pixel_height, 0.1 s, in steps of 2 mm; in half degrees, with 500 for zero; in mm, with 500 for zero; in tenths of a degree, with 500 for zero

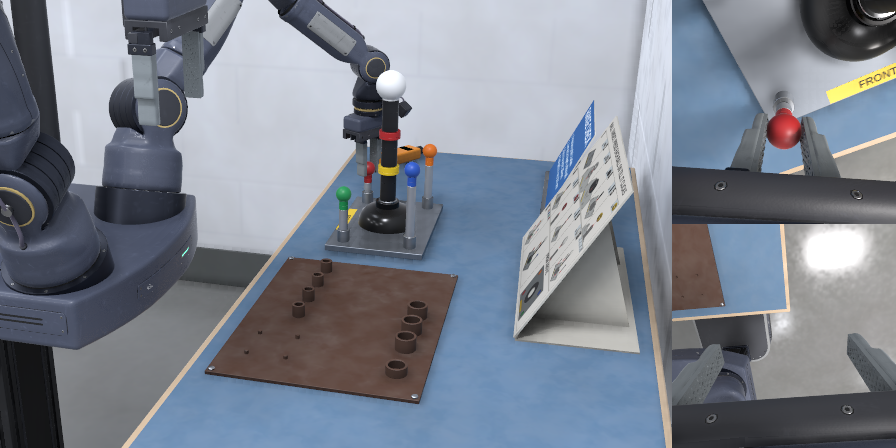R -175 253 989, 0 100 0, -24 0 -97, 110. L 72 631 1892, 0 100 0, -69 0 -72, 28. Base. Camera 1482, 0 37 93, 100 -1 0

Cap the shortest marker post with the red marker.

R172099614500500500500 L367169423500500500490 B500500500
